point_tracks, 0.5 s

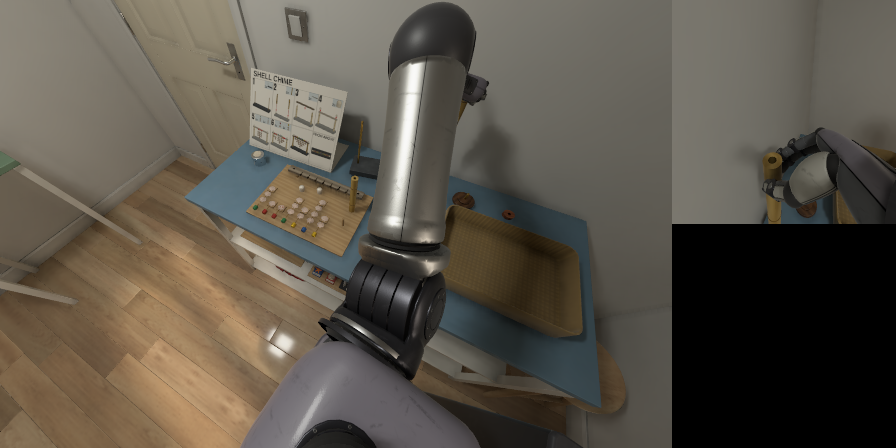R 362 -356 611, 36 -23 90, 88 40 -25, 16, tips 12 22 104, 21 50 106, 6 51 105, -8 34 51. Base. Head -55 58. Camera 1492, 0 -53 -85
0: (477.2, 76.7, 0.502)
1: (461.1, 90.8, 0.615)
2: (474.6, 94.1, 0.606)
3: (0.012, 0.022, 0.104)
4: (0.021, 0.050, 0.106)
5: (0.006, 0.051, 0.105)
6: (-0.008, 0.034, 0.051)
base: (0.000, 0.000, 0.000)
head: (-0.961, 1.011)

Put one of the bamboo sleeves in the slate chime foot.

0: (471.0, 96.7, 0.549)
1: (457.5, 109.4, 0.663)
2: (464.6, 111.6, 0.659)
3: (0.014, 0.029, 0.103)
4: (0.020, 0.044, 0.105)
6: (-0.008, 0.034, 0.052)
